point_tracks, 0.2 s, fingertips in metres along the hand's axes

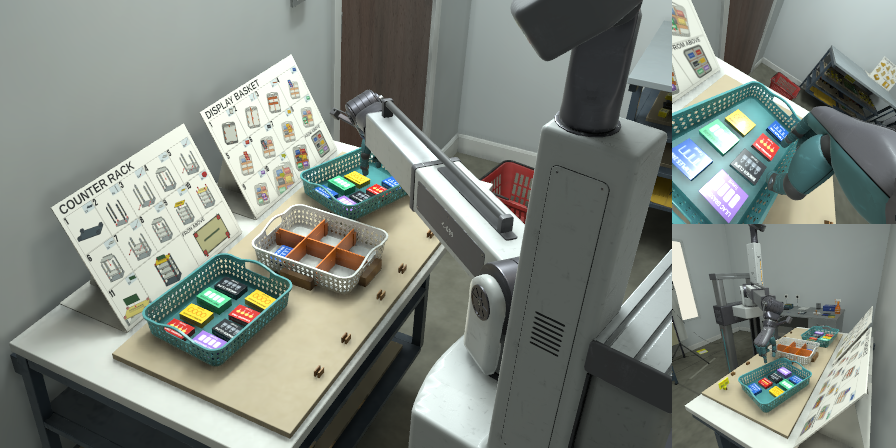R 92 -143 2008, -14 82 56, 60 -38 70, 21, tips 15 19 122, 15 74 123, 6 36 87, -9 31 78, -18 32 70. Base. Camera 1139, 1 -83 -56
0: (380.1, 122.9, 1.941)
1: (367.0, 168.3, 1.994)
2: (376.5, 162.9, 2.022)
3 thumb: (0.015, 0.019, 0.122)
4 index: (0.015, 0.074, 0.123)
5 middle: (0.006, 0.036, 0.087)
6 ring: (-0.009, 0.031, 0.078)
7 little: (-0.018, 0.032, 0.070)
base: (0.000, 0.000, 0.000)

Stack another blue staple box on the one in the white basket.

0: (391.2, 116.9, 1.975)
1: (378.0, 160.5, 2.034)
2: (388.1, 155.6, 2.059)
3 thumb: (0.015, 0.021, 0.122)
5 middle: (0.006, 0.036, 0.086)
